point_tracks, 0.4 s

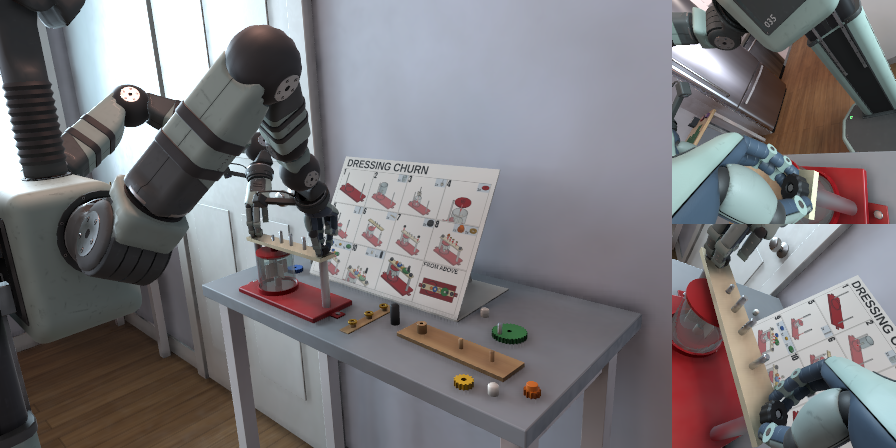R -29 48 1051, 8 95 29, 31 -30 90, 18, tips 11 23 104, 19 53 105, 4 54 105, -8 35 48. L -179 15 1207, 6 96 27, -3 -26 96, 18, tips 14 -23 104, 19 -55 106, 5 -55 105, -9 -36 47. Base. Camera 469, -7 -96 -27
0: (314.3, 187.9, 1.017)
1: (316.8, 250.5, 1.034)
2: (323.2, 243.9, 1.068)
3: (0.011, 0.023, 0.104)
4: (0.019, 0.053, 0.105)
5: (0.004, 0.054, 0.105)
6: (-0.008, 0.035, 0.048)
10: (250.3, 177.4, 1.175)
11: (256.7, 227.3, 1.225)
12: (254.8, 232.1, 1.188)
13: (0.014, -0.023, 0.104)
14: (0.019, -0.055, 0.106)
15: (0.005, -0.055, 0.105)
16: (-0.009, -0.036, 0.047)
base: (0.000, 0.000, 0.000)

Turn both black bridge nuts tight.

0: (313.8, 187.9, 1.016)
1: (312.5, 249.9, 1.038)
2: (327.2, 244.7, 1.060)
3: (0.011, 0.022, 0.104)
4: (0.020, 0.053, 0.105)
5: (0.004, 0.055, 0.105)
6: (-0.008, 0.036, 0.048)
10: (251.1, 177.3, 1.173)
11: (261.5, 227.1, 1.222)
12: (250.9, 231.8, 1.190)
13: (0.014, -0.022, 0.104)
14: (0.019, -0.056, 0.106)
15: (0.005, -0.055, 0.106)
16: (-0.009, -0.035, 0.047)
